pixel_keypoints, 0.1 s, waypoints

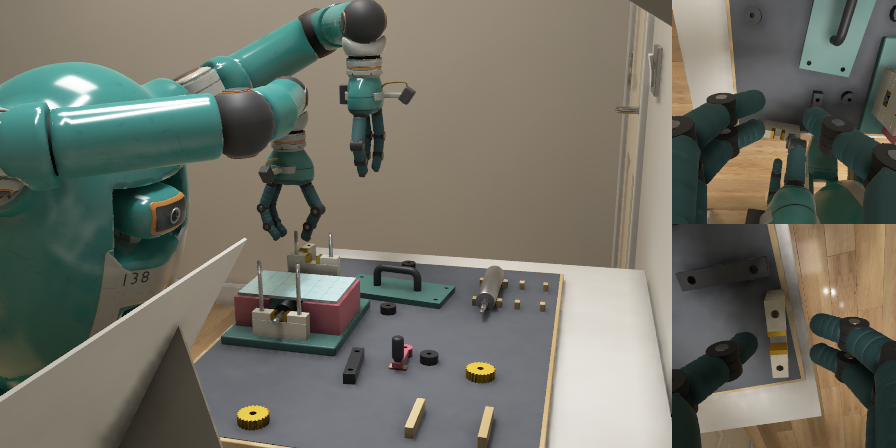R -77 12 1433, 3 96 27, -90 -10 43, 36, tips 0 -27 145, 12 26 147, -12 26 146. L 51 -101 1371, 3 96 28, -30 27 -91, 26, tips 0 22 145, 12 -21 147, -12 -21 147. Base. Camera 1285, -2 -96 -27

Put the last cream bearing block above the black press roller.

R454412500471514499441510501t500500500i500500500m500500500 L528303499525414501531407498t500500500i500500500m500500500 B500500500
